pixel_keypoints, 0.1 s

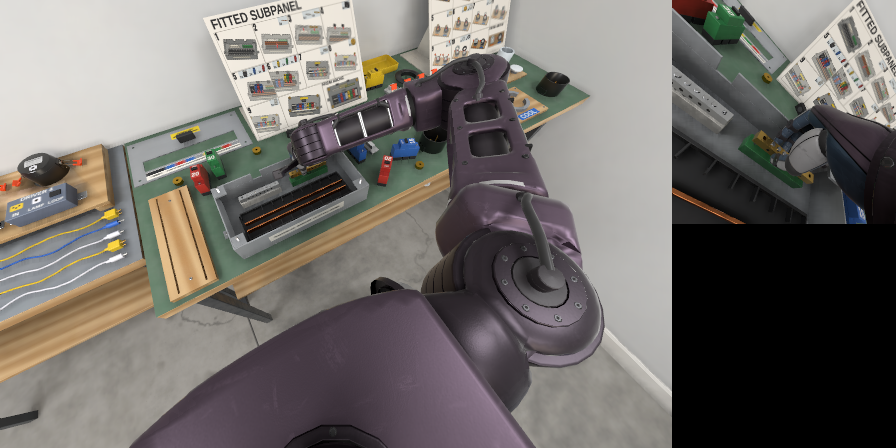R -93 -150 607, 4 39 92, -46 -81 36, 8, tips 13 28 104, 21 48 106, 5 49 105, -8 34 48, -18 34 44. Base. Camera 1362, 0 -47 -88

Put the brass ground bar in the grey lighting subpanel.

R455371512467423512464415507t501511496i498494498m500495498r500500500l501500501 B500500500
